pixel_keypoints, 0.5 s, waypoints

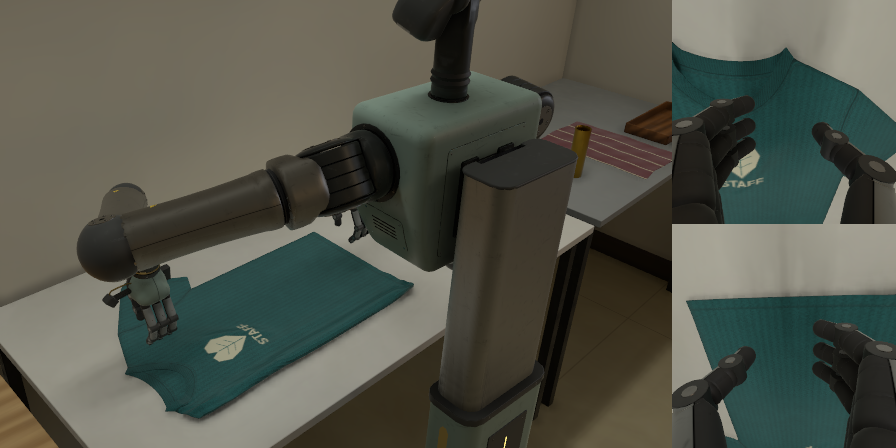R 32 9 1868, -10 81 58, 69 47 -54, 55, tips 0 -37 145, 23 36 146, 0 36 146, -23 36 147. L -392 209 1505, -9 81 58, -69 -47 55, 55, tips 0 37 145, 23 -36 147, 0 -36 147, -23 -36 147. Base. Camera 1064, 2 -86 -51

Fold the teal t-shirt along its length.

R495462540483510537504528534t500500500i500500500m500500500r500500500 L296593553293645548312672544t500500500i500500500m500500500r500500500
